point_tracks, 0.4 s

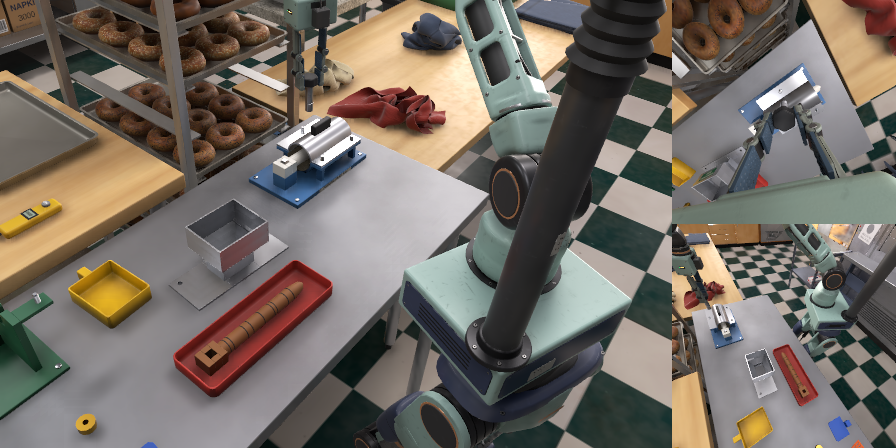R -58 -322 1279, -4 76 65, 84 -32 44, 36. Base. Camera 822, 5 -75 -66
0: (309.2, 22.5, 1.202)
1: (297.4, 79.0, 1.267)
2: (319.3, 73.6, 1.292)
base: (0.000, 0.000, 0.000)

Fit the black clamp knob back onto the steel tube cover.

0: (303.2, 40.0, 1.234)
1: (293.9, 93.2, 1.303)
2: (310.9, 88.6, 1.323)
